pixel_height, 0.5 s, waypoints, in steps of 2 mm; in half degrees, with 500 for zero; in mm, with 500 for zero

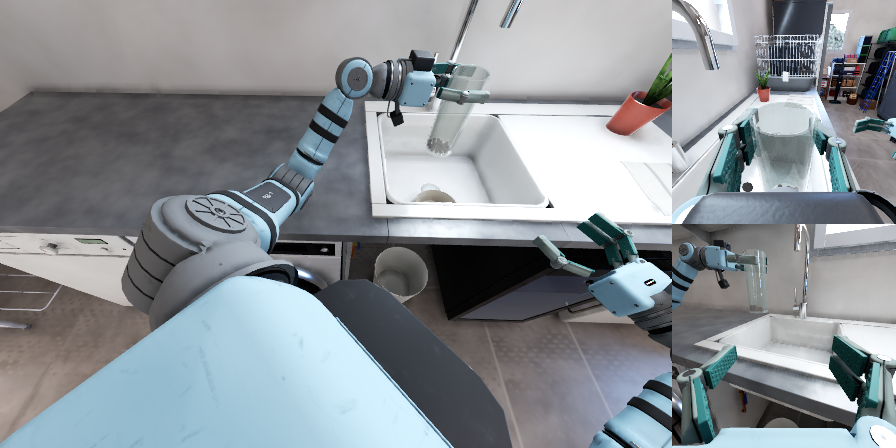R 427 370 232, -33 5 94, 94 0 33, 110. L 261 230 474, 99 11 9, 10 0 -100, 64. Camera 1375, 0 83 55, 100 0 0

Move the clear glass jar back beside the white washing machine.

R564229503500500500500 L401071571500433500491
